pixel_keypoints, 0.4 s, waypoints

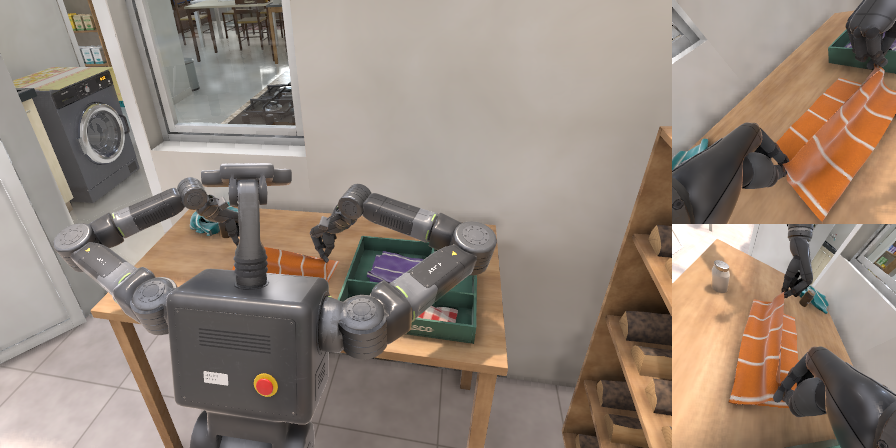R -32 97 1303, 5 90 44, -77 -25 59, 0, tips 9 52 119, 19 37 118, 7 45 63, -10 43 56, -22 42 51. L -283 66 1380, 15 94 32, -63 34 -70, 0, tips 7 -49 122, 18 -47 124, 7 -46 64, -10 -43 56, -22 -42 51. Base. Camera 1605, -6 -84 -53

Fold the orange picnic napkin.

R491493538495551532490549533t508506498i501498499m500500501r500500500l500500501 L406477534408535528415531533t510489497i501512495m499501500r500500500l500500501 B500500500
